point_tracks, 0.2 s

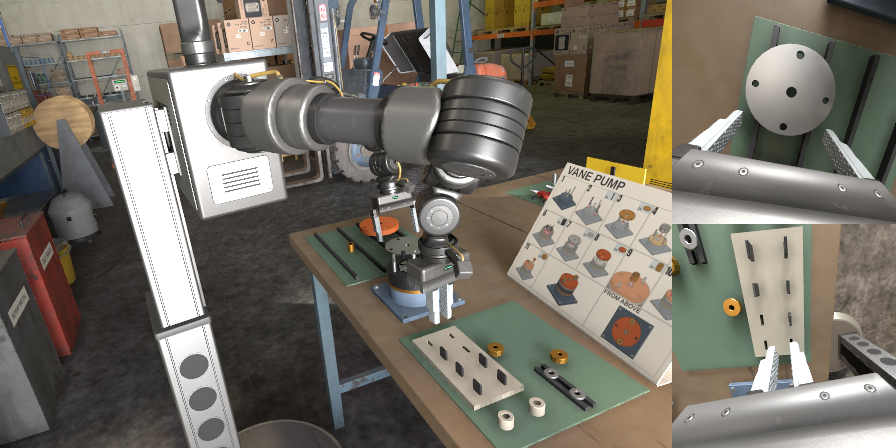R 195 168 857, 11 92 37, -87 27 -42, 18. L 183 26 1344, 19 97 14, -93 23 -30, 110. Base. Camera 575, -11 -92 -37
0: (437.4, 255.2, 0.813)
1: (446.7, 309.1, 0.865)
2: (431.2, 316.1, 0.849)
10: (389.9, 191.9, 1.327)
11: (377.2, 237.1, 1.324)
12: (416.3, 226.8, 1.363)
base: (0.000, 0.000, 0.000)

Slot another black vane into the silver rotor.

0: (440.5, 275.8, 0.795)
1: (450.6, 330.1, 0.845)
2: (433.3, 336.5, 0.833)
10: (389.9, 191.9, 1.327)
11: (377.2, 237.1, 1.324)
12: (416.3, 226.8, 1.364)
